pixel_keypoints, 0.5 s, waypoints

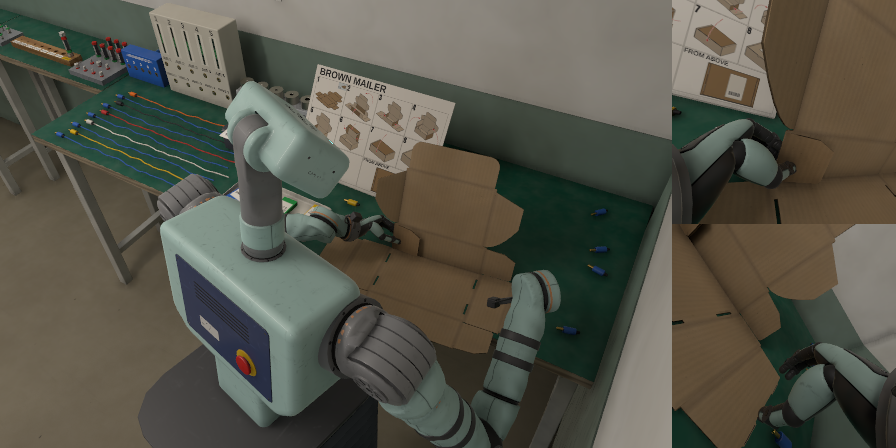R 421 169 1198, 23 67 71, 33 -74 59, 49, tips 13 8 104, 17 70 105, 4 70 105. L 155 39 1389, 83 56 2, -35 55 -75, 0, tips 12 -35 102, 18 -47 105, 5 -47 104. Base. Camera 1037, -5 -72 -70

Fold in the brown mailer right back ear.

R647541535636613533642573537t500499500i500500500m500500500 L521482500560525500562518500t502471483i498522487m500510495 B500500500
